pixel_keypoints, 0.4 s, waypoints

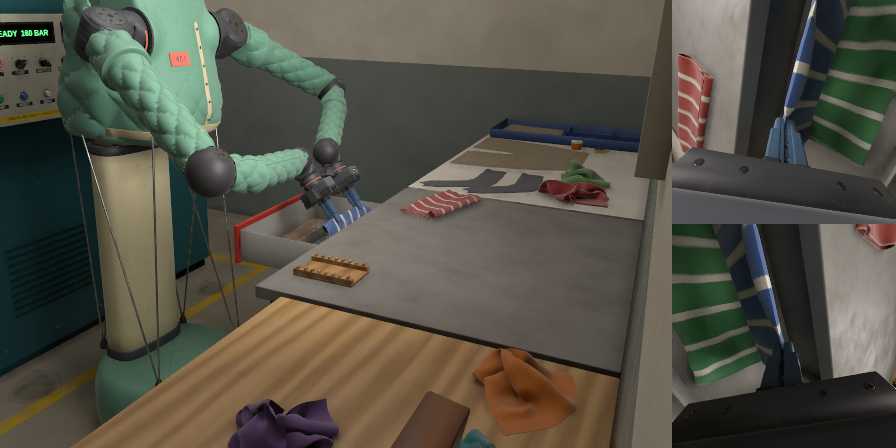R 0 -14 1942, 54 84 -1, 71 -46 -54, 3. L 71 -57 2074, 50 86 -9, -71 46 53, 3. Base. Camera 1393, 2 -95 -32

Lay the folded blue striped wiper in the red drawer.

R463463519483511517487508519 L489445518506492515509489518 B500500500
